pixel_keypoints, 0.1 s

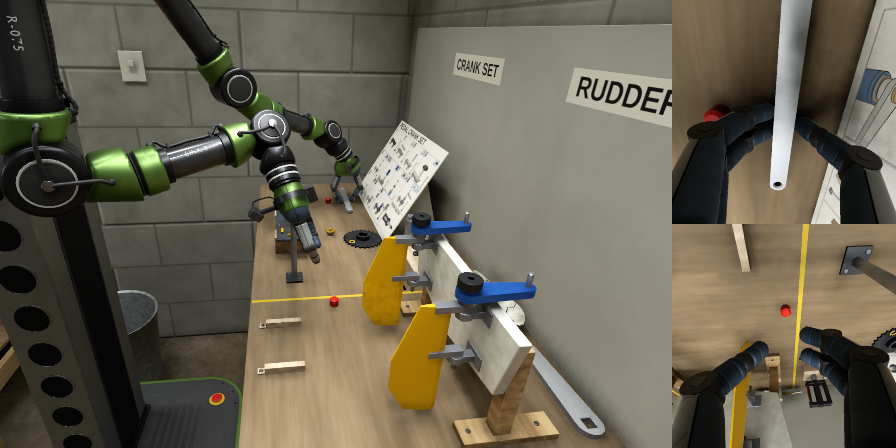R -46 51 797, 29 81 52, -21 -47 86, 30, tips 0 -24 145, 12 23 147, -12 23 147. L 35 -90 1402, -3 90 43, 99 -3 12, 20, tips 0 19 145, 12 -17 147, -12 -18 146. Base. Camera 539, 3 -90 -43

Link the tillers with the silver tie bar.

R455461500478548497474526503t500499500i500500500m500501500 L510412500512461500505461501t500489496i500510497m500509497 B500500500
